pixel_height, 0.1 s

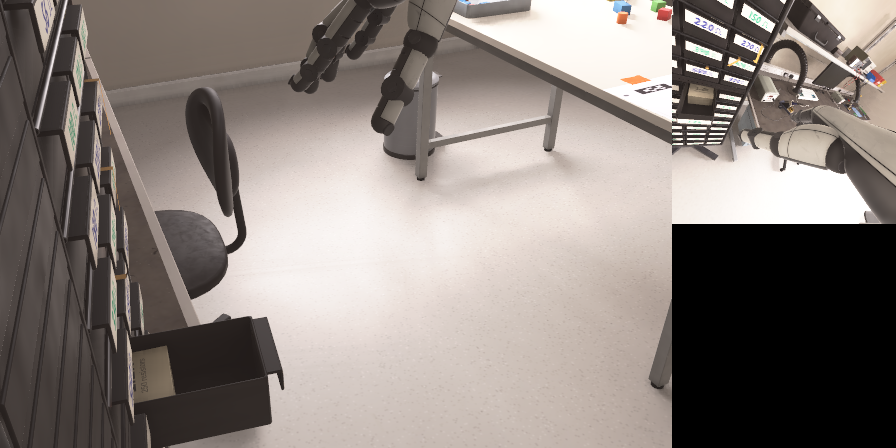R 69 278 694, 0 100 0, -93 0 37, 98, tips 108 64 155, 34 184 158, 5 184 170, -20 172 164, -43 150 144. Camera 490, -1 52 85, 100 2 0

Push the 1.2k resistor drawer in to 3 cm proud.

R406101212500500500439t472583451i503517483m501526482r495532476l487523479
